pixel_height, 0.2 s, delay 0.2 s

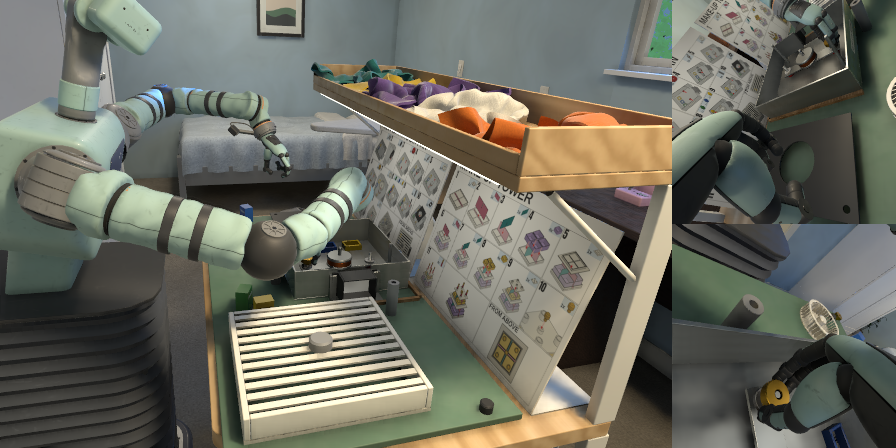R -45 468 962, 0 100 0, -84 0 55, 22, tips 13 21 105, 18 57 106, 3 55 106. L -147 375 1271, 1 100 0, -82 0 57, 19, tips 14 -17 90, 14 -61 92, 5 -36 62. Base. Camera 521, 2 37 93, 100 -4 0

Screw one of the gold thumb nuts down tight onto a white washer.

R306257051500586500483t501512496i500489497m500496497 L276176145500500500501t500500500i500500500m500500500 B500500500
